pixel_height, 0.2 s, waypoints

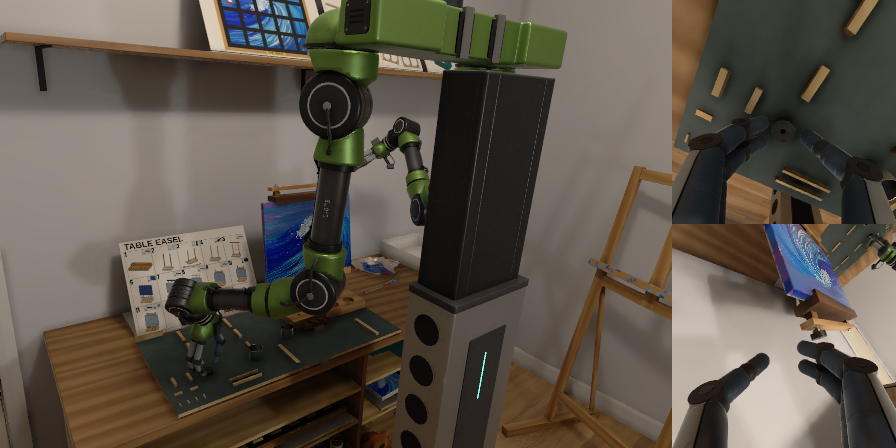R 84 287 1664, -81 58 -9, -12 -31 -94, 30, tips 0 -25 146, 12 23 146, -12 23 146. L -298 729 1041, 0 100 -1, 46 0 89, 35, tips 0 27 146, 12 -25 147, -12 -26 147. Base. Camera 773, 2 29 96, 100 -6 0

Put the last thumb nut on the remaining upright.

R353166486500500500501t500500500i500500500m500500500 L207368031500500500499t500500499i500500500m500500500 B500500500
